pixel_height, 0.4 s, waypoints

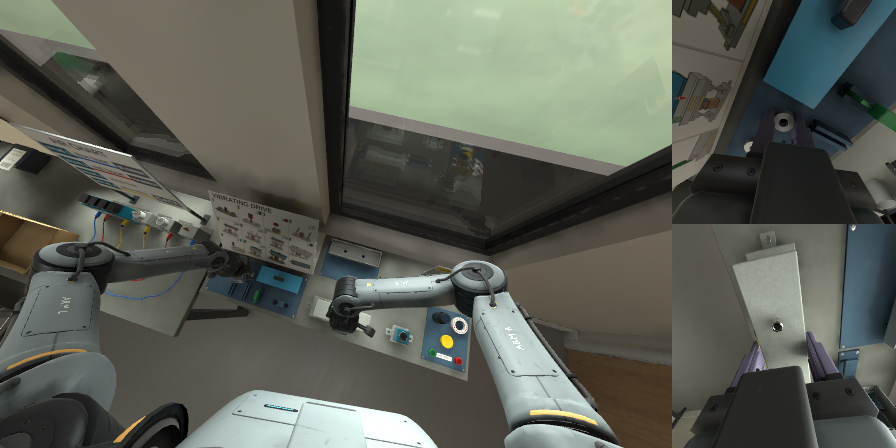R 22 856 -16, 0 100 0, 29 0 96, 58. L -363 951 145, 0 100 0, 5 0 -100, 27. Base. Head 8 69. Camera 966, 0 93 36, 100 0 0

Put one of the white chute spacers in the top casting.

R341315108500500500528 L248273015499500501473 B500500500
